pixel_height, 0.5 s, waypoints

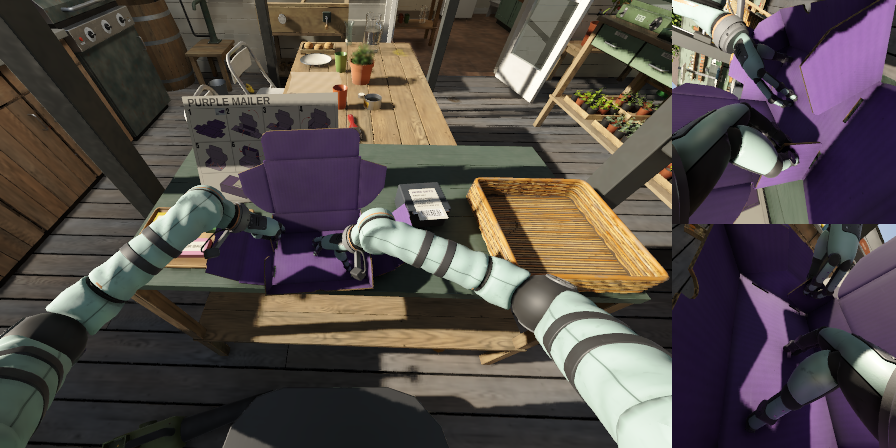R -10 567 341, -1 100 1, -86 -2 50, 81, tips 13 -10 103, 18 87 105, 4 94 104. L -160 525 381, -2 95 33, -100 0 -9, 0, tips 11 -32 104, 17 -41 104, 2 -41 104. Base. Head 0 45. Camera 579, 0 78 63, 100 0 0

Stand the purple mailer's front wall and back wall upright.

R332261002498500498500t499502501i500501500m500496502 L273242040498500500501t505473487i500516491m503510494 B500500500 E501500
